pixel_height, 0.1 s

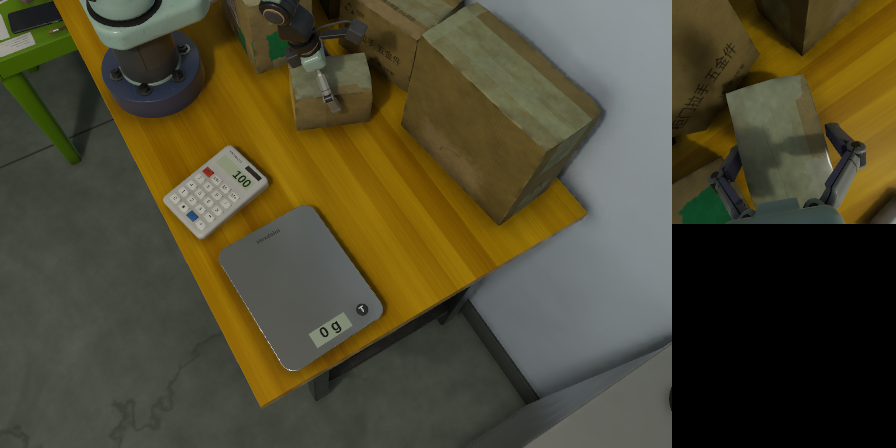R 8 746 613, 37 93 6, 15 0 -99, 92. Camera 808, 2 90 43, 100 -2 0

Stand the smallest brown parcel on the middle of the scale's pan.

R332084062500500500486
